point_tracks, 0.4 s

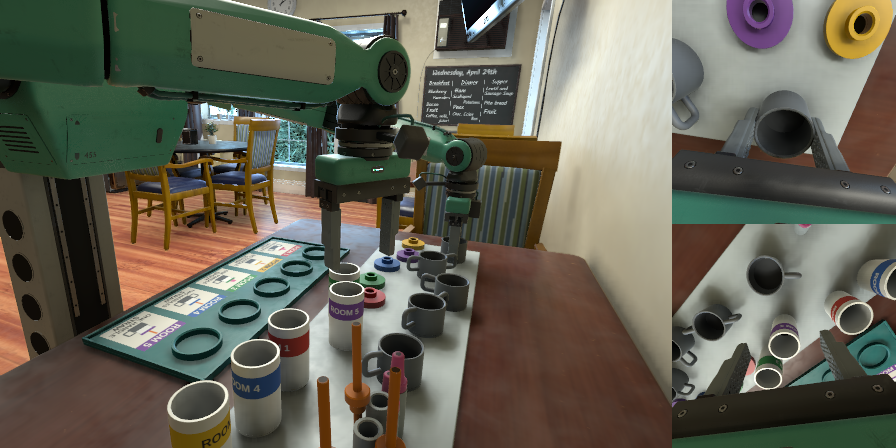R 32 34 476, -2 96 29, -82 15 -55, 77. L 270 53 863, -2 96 28, 37 -25 89, 55. Base. Camera 326, 2 -96 -28
0: (363.7, 154.2, 0.441)
1: (388.6, 243.3, 0.503)
2: (328.1, 258.3, 0.450)
10: (459.2, 194.8, 0.829)
11: (454.7, 241.5, 0.896)
12: (451.7, 251.7, 0.829)
base: (0.000, 0.000, 0.000)

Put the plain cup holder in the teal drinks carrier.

0: (363.8, 154.3, 0.442)
1: (388.7, 243.4, 0.503)
2: (328.2, 258.3, 0.450)
10: (457.9, 181.6, 0.819)
11: (453.3, 230.2, 0.883)
12: (450.4, 238.8, 0.822)
